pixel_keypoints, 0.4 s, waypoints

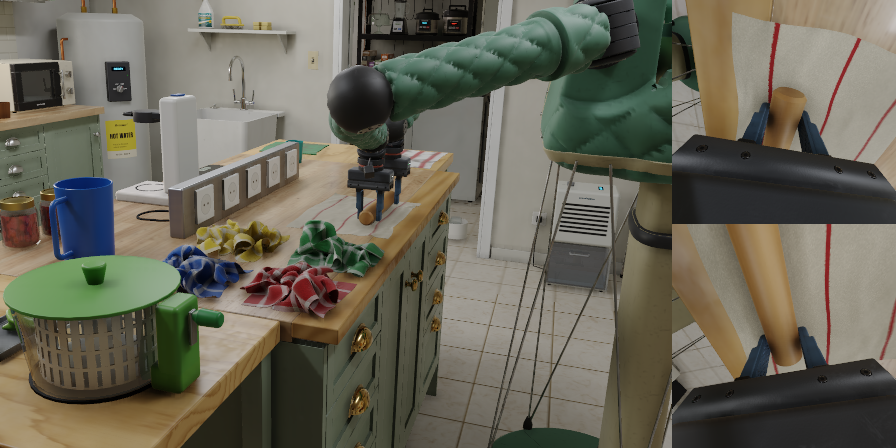R 149 -72 1890, -2 96 29, -94 -11 31, 39. L 87 -23 1721, -2 96 28, -94 -11 31, 39. Base. Camera 1400, 2 -96 -28

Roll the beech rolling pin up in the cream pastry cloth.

R544398504551462505534459504 L524416505512482504531485506 B500500500
